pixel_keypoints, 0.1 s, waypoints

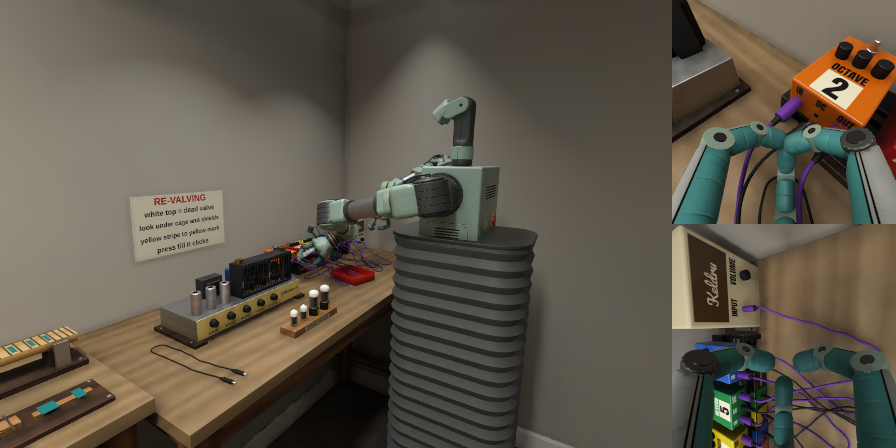R 191 19 1749, -21 72 67, 28 70 -66, 20, tips 0 -18 133, 16 9 132, -15 9 133. L -152 156 1460, -84 55 -2, -41 -59 70, 1, tips 0 8 130, 8 -1 134, -8 -2 134. Base. Camera 482, 1 -98 -17

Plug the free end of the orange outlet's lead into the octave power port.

R545477500536500500539509500t500500500i499500500m500500499 L485531501460552504463560498t500492496i481507484m519508484 B500500500
